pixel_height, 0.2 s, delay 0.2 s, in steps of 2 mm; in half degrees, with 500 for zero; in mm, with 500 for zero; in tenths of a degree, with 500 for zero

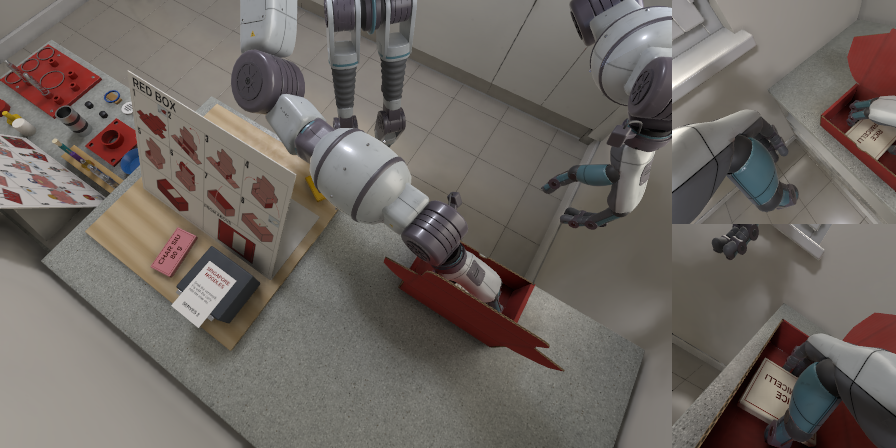R 263 747 146, 1 100 0, 82 -1 -57, 88, tips 21 3 153, 30 111 155, 6 112 154. L 444 615 292, -36 91 19, -59 -38 71, 50, tips 21 -23 153, 30 -93 154, 6 -93 155. Base. Camera 1620, -2 93 37, 100 2 0

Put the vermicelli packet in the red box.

R459287436500500500517t500491500i500510500m500511500 L561201502t500500500i500500500m500500500 B500500500
